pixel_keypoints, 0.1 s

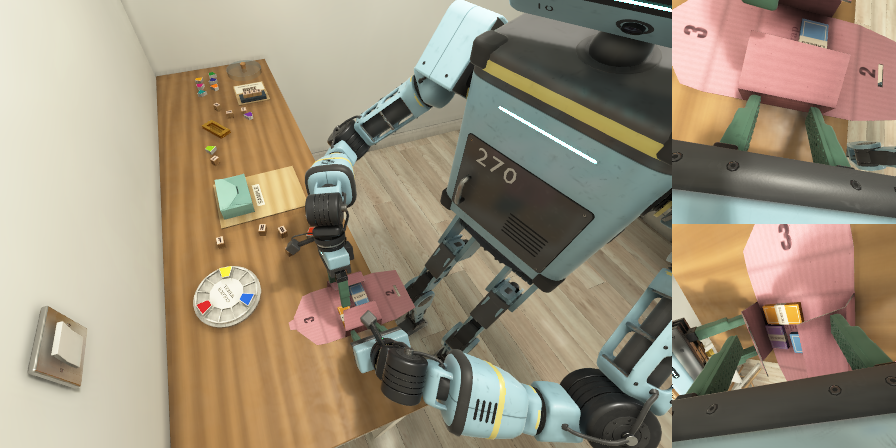R 7 155 757, 14 89 42, -28 -37 88, 92. L 71 253 740, -21 -2 98, 95 -25 20, 48. Base. Camera 1573, 0 -62 -79

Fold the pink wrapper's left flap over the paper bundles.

R496539485511624489497583489 L549695502542653501516667501 B500500500
